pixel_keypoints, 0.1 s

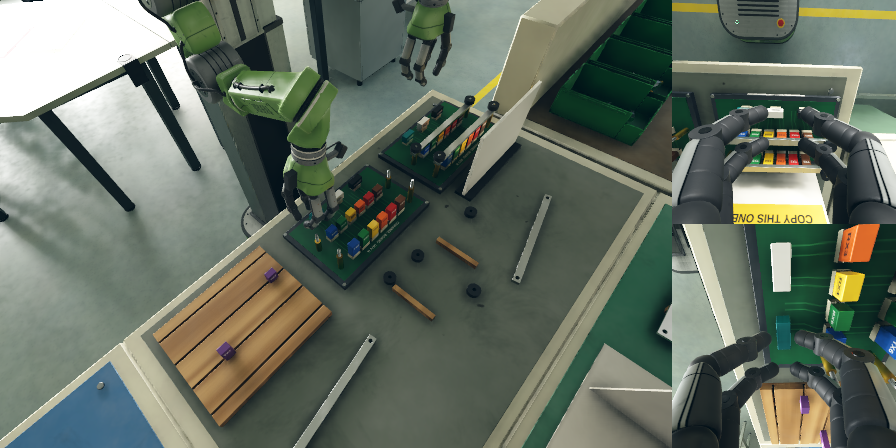R -54 -19 725, -5 66 75, 72 54 -44, 22, tips 18 -20 145, 18 18 146, -18 14 145, -18 -14 145. L 197 -343 803, 7 56 82, 69 -62 37, 32, tips 18 24 147, 18 -24 147, -18 -24 147, -18 24 147. Base. Camera 1492, -7 -57 -82

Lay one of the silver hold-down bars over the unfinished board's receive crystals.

R470396455463461463479480458t500499502i500503501m500506501r500494501 L593189500591265499580279502t500501500i500500499m500500499r500500499 B500500500
